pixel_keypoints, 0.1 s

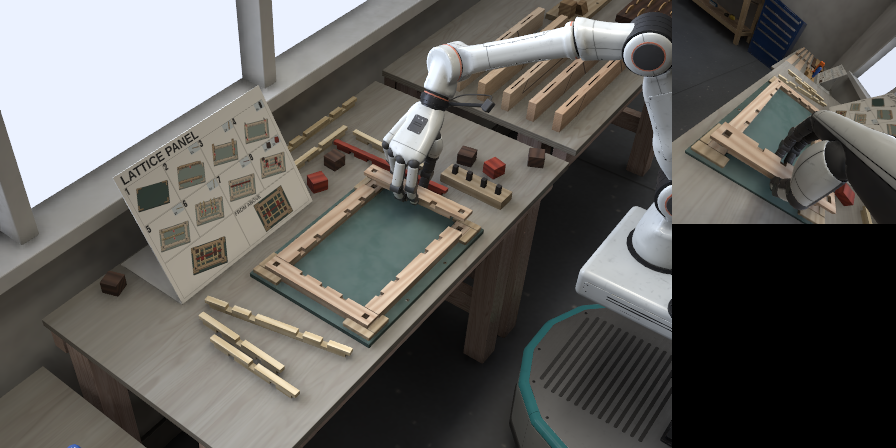R 183 -78 1970, 1 74 67, -63 53 -57, 30, tips 21 40 176, 33 92 178, 9 92 178, -15 61 79, -31 59 72. Base. Camera 1318, 0 -74 -67

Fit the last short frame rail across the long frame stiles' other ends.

R582385501583442498575454503t503522494i498489497m499491496r500501500l501500500 B500500500
